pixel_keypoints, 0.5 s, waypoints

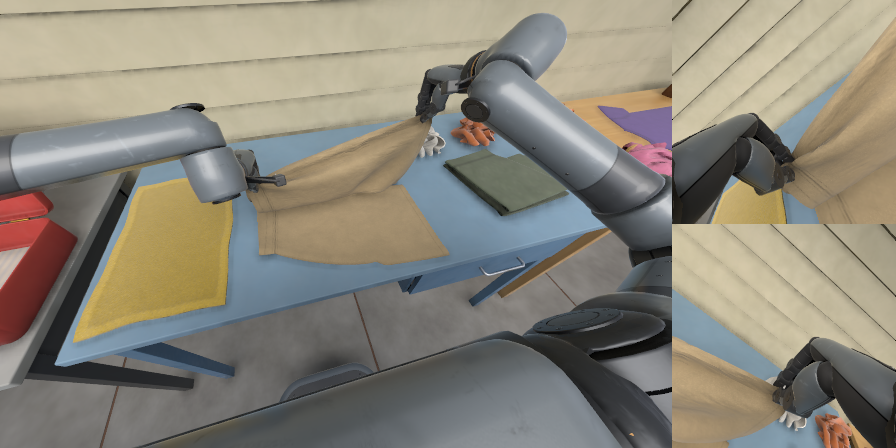R 206 -261 528, -8 35 93, -23 -92 33, 0, tips 18 37 123, 24 51 125, 6 48 123, -13 48 121. L -202 -101 556, -7 36 93, 24 91 -33, 1, tips 15 -35 124, 24 -53 125, 6 -52 125, -13 -48 121. Base. Head -14 52. Camera 1331, 0 -62 -78

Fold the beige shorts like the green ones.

R613256509586339507583329507t503527488i499482491m500495497r500500500 L402391508419442509418435504t505471487i498518492m500510495r500500500 B494500500
